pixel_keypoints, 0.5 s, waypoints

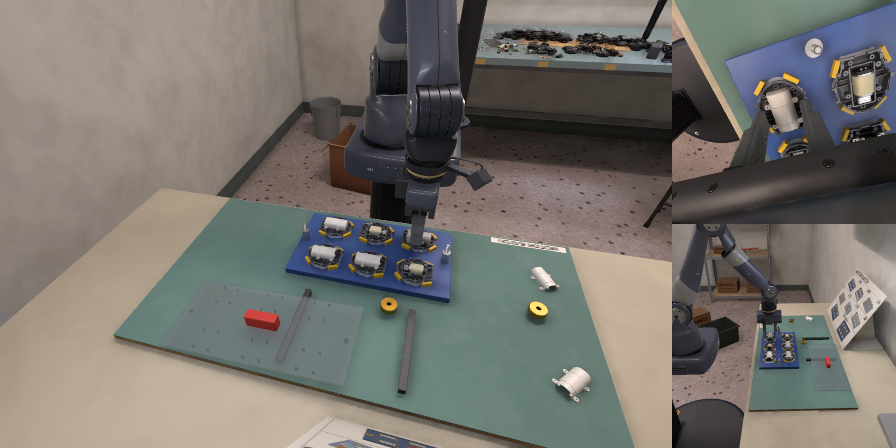R 149 13 654, 4 78 63, -27 61 -74, 36. Base. Camera 476, -3 -77 -63

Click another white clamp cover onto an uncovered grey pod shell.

R588421496582488507578526485 B500500500
